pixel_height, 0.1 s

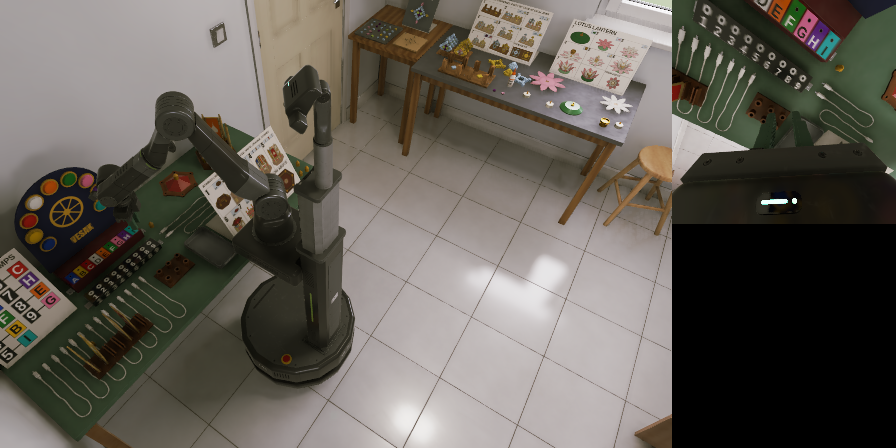R -700 1242 990, 0 100 1, -8 -1 100, 23. Base. Camera 1469, 1 78 62, 100 -1 0

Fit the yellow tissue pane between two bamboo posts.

R126237225499510501500 B500500500
